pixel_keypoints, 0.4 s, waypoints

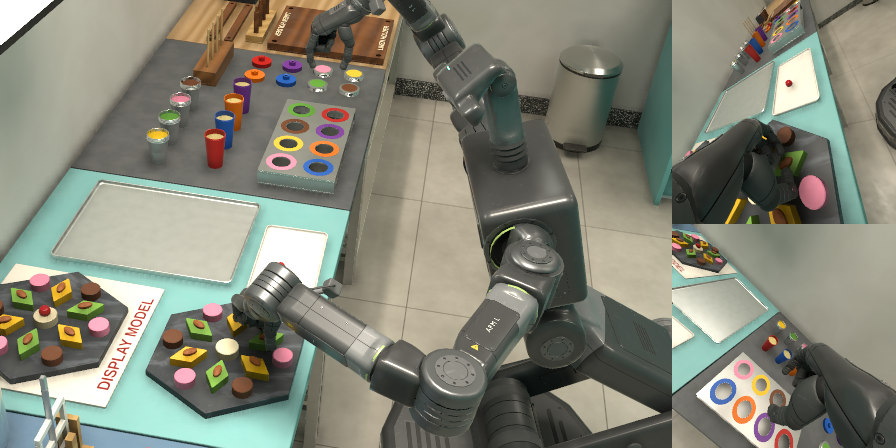R -17 -342 1923, -7 80 59, -100 -5 -5, 32, tips 15 14 124, 15 79 126, 6 44 74, -10 40 66, -21 39 59. L -124 196 1578, -7 80 59, 28 59 -76, 10, tips 17 -28 107, 18 -62 108, 7 -44 68, -10 -41 61, -21 -40 55. Base. Camera 1139, 7 -80 -60

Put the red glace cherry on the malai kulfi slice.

R495180500502260500481258500t500500500i500500500m500500500r500500500l499500500 L434540520435630517431607521t499505499i498491499m499500505r500500503l500500503 B500500500
